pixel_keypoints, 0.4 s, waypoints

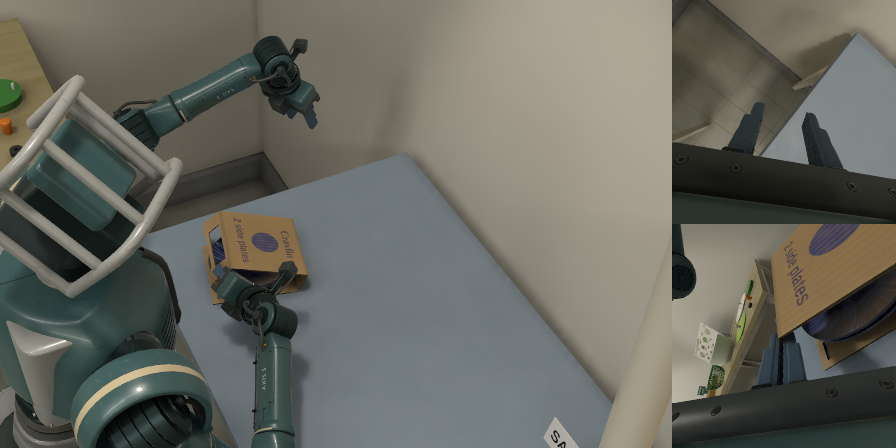R -210 89 1922, -51 -37 77, 63 45 63, 2. L -70 -218 2132, 23 45 86, 79 43 -44, 44. Base. Camera 2289, 1 -71 -70

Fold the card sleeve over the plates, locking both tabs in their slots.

R404630508376589512383594509 L449290500 B500500500
